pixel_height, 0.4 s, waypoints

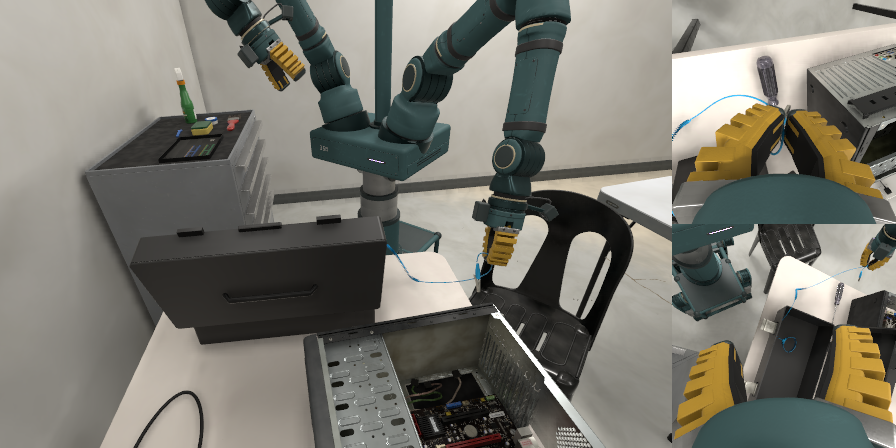R -109 129 833, 55 83 -2, 49 -34 -80, 68. L 290 442 566, -18 93 -32, -11 -34 -93, 2. Camera 626, -3 52 85, 100 6 0

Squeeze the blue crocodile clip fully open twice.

R298101448504522444489 L466225242487545516499
